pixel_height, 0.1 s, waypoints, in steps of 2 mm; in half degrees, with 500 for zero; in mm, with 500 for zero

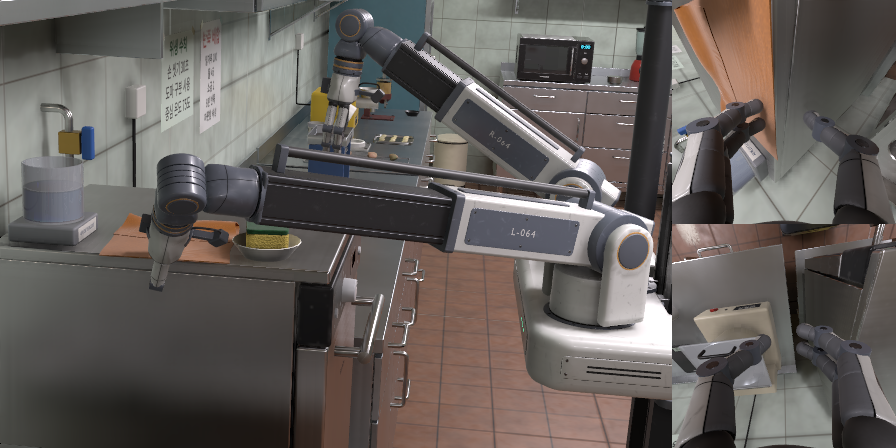R 14 379 2085, -12 99 2, -20 0 -98, 28, tips 0 -23 146, 12 22 147, -12 22 147. L -245 468 1507, -23 67 71, -8 71 -70, 43, tips 0 30 146, 12 -31 146, -12 -29 146. Camera 1632, 1 25 97, 100 -4 0

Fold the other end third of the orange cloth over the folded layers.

R334144627500499500501t500499500i500500500m500500500 L160264582499498500488t500491500i500501500m500507500
